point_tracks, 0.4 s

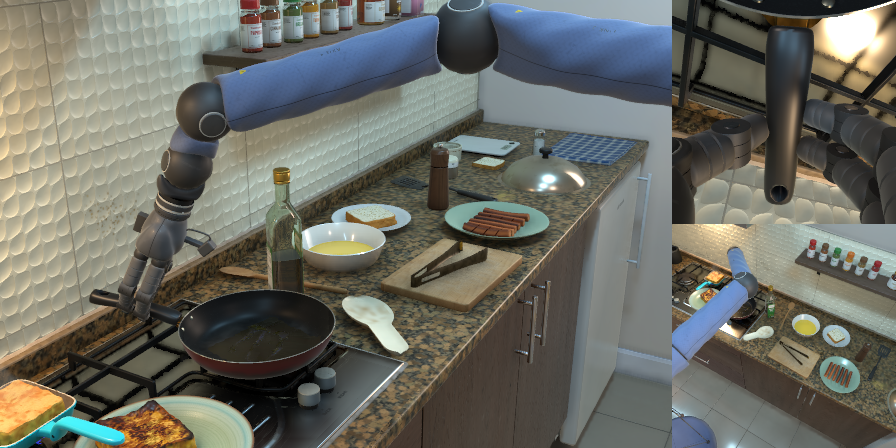R -328 130 1358, -36 85 39, -17 35 -92, 21, tips 0 -22 176, 15 22 178, -15 20 177. Base. Camera 1620, -1 -93 -36
0: (160.6, 240.4, 1.311)
1: (145.5, 294.5, 1.377)
2: (136.1, 305.2, 1.340)
3: (0.000, -0.022, 0.176)
4: (0.015, 0.022, 0.178)
5: (-0.015, 0.020, 0.177)
base: (0.000, 0.000, 0.000)

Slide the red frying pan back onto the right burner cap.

0: (188.1, 237.5, 1.319)
1: (174.0, 291.7, 1.384)
2: (166.2, 298.0, 1.362)
3: (0.000, 0.004, 0.164)
4: (0.015, 0.001, 0.170)
5: (-0.015, 0.002, 0.170)
